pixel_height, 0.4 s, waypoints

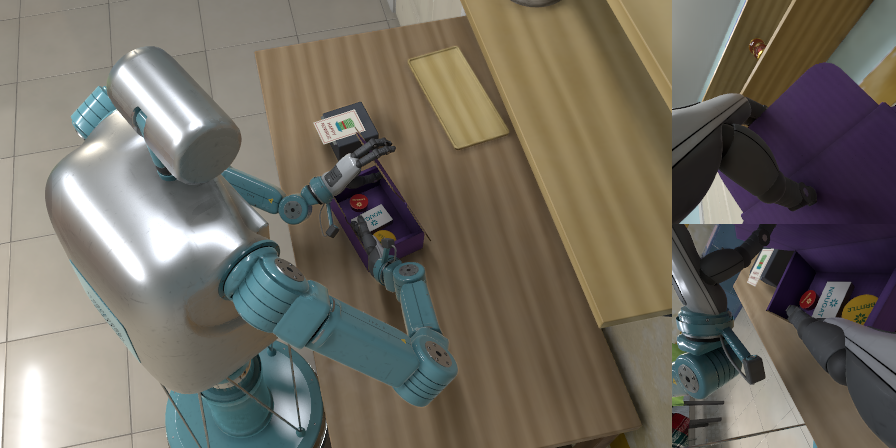R -52 1415 830, -96 12 25, 27 56 79, 29, tips 56 104 74, 27 141 100, 5 154 101. L 61 1312 976, 88 22 43, -19 98 -10, 73, tips 15 -3 124, 21 -92 125, 4 -90 125. Base. Camera 1543, -3 85 53, 100 3 0

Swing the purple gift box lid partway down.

R333242128500500500501t499500500i500504495m499499502 L384162226509499483498t499500500i500503501m500499500 B500500500
